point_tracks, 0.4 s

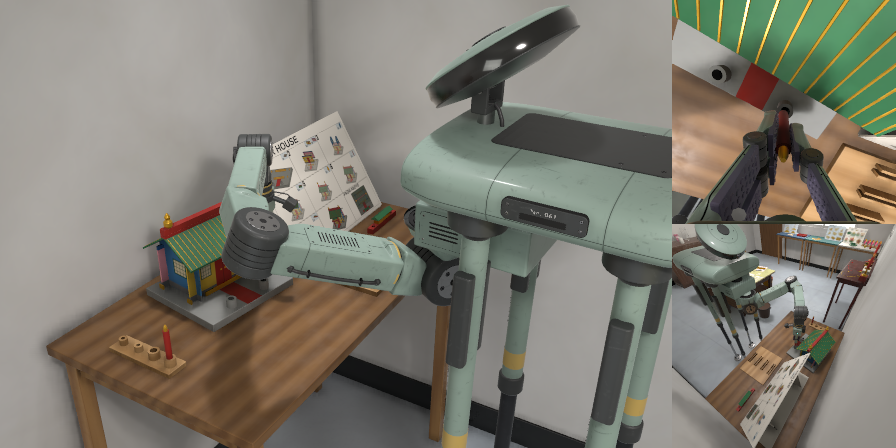R -167 64 1590, 1 89 45, 18 -45 88, 11. Base. Camera 893, -1 -89 -45
0: (257.7, 203.1, 1.536)
1: (258.9, 254.6, 1.577)
2: (262.7, 248.0, 1.604)
base: (0.000, 0.000, 0.000)

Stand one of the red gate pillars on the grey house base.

0: (257.7, 205.5, 1.541)
1: (259.1, 256.5, 1.583)
2: (262.5, 250.4, 1.608)
